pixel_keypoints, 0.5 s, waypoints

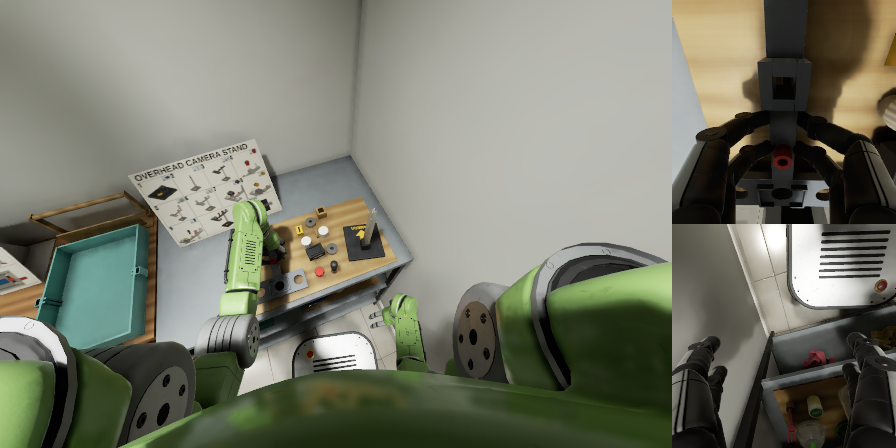R 223 403 946, 0 52 85, -99 11 -7, 126, tips 18 -74 147, 18 74 147, -18 74 147, -18 -74 147. L -231 118 818, 2 56 83, 94 -28 17, 21, tips 19 18 145, 18 -19 146, -18 -19 145, -18 18 146. Base. Head -7 59. Camera 1666, 0 -52 -85

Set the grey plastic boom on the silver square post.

R558633500568637500535644500t500500500i500500500m500500500r500500500 L433492408445517425440525419t500467481i500547469m500546469r500455470 B500500500
